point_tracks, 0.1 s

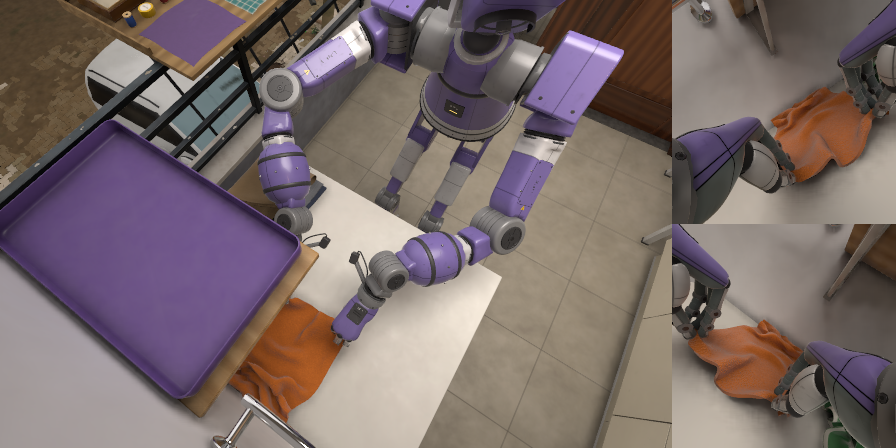R -132 190 894, -3 60 80, -39 73 -56, 1, tips 17 36 125, 21 53 126, 3 51 126, -13 47 122. L 10 263 857, -15 54 83, 59 -63 51, 0, tips 17 -38 125, 23 -52 126, 4 -51 125, -12 -47 122. Base. Camera 1739, -1 -40 -92
0: (279.8, 274.3, 0.798)
1: (286.0, 292.9, 0.900)
2: (282.1, 299.8, 0.888)
3: (0.017, 0.036, 0.125)
4: (0.021, 0.053, 0.126)
5: (0.003, 0.051, 0.126)
6: (-0.013, 0.047, 0.122)
10: (348.0, 313.6, 0.757)
11: (341.5, 325.8, 0.862)
12: (336.9, 332.1, 0.851)
13: (0.017, -0.038, 0.125)
14: (0.023, -0.052, 0.126)
15: (0.004, -0.051, 0.125)
16: (-0.012, -0.047, 0.122)
base: (0.000, 0.000, 0.000)

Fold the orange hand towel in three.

0: (287.5, 266.1, 0.797)
1: (293.0, 286.3, 0.898)
2: (289.5, 292.8, 0.887)
3: (0.018, 0.058, 0.117)
4: (0.020, 0.041, 0.122)
5: (0.005, 0.044, 0.123)
6: (-0.013, 0.048, 0.122)
10: (360.2, 309.8, 0.752)
11: (351.7, 322.4, 0.857)
12: (346.6, 328.3, 0.847)
13: (0.016, -0.057, 0.118)
14: (0.020, -0.040, 0.121)
15: (0.004, -0.046, 0.123)
